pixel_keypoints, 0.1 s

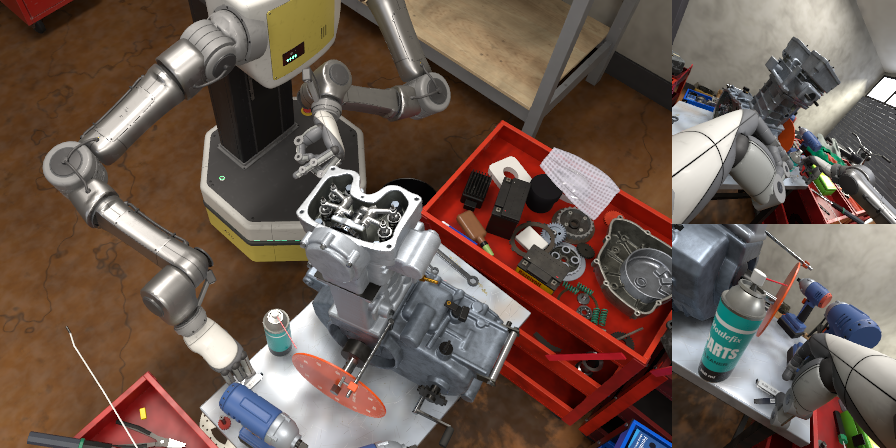R -200 292 1337, 13 58 81, 72 51 -48, 10, tips 17 32 122, 18 70 124, 7 47 80, -11 43 71. L -76 -102 1346, -67 74 -10, -70 -58 41, 0, tips 23 -48 87, 19 -50 134, 6 -47 81, -11 -43 72. Camera 1361, 1 -51 -86

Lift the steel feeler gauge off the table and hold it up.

R406686510410713511419723515t500500500i500500500m500500500r500500500 L501361500459421500465428500t500500500i500499501m500500500r500500501
